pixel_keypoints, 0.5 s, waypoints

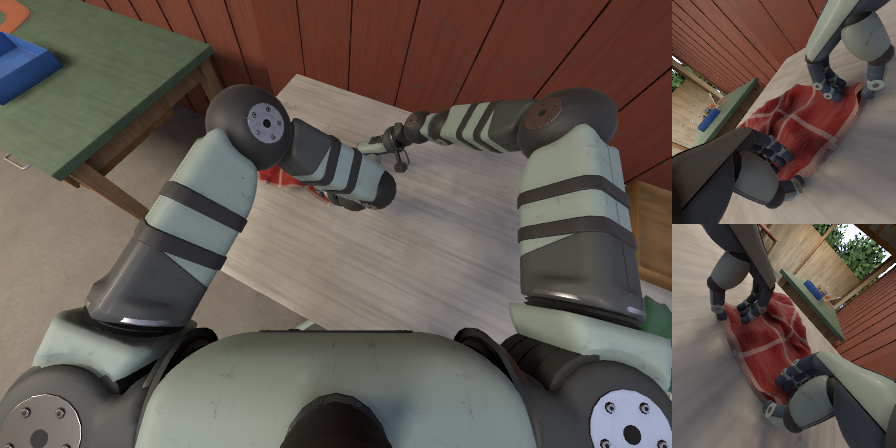R 79 -162 733, -10 48 87, -91 -40 12, 24, tips 13 23 103, 17 58 105, 3 61 105, -11 59 102. L -8 -79 693, 3 33 94, 63 73 -28, 23, tips 13 -25 103, 18 -58 105, 3 -62 104, -10 -60 102. Base. Head 0 64. Camera 1401, 0 -44 -90

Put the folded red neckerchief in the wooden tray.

R533366504527416505521413501t501514497i500489498m500490499r500492500 L493420507497458510492450501t500487498i500510498m500509499r500507500 B500500500 E500499
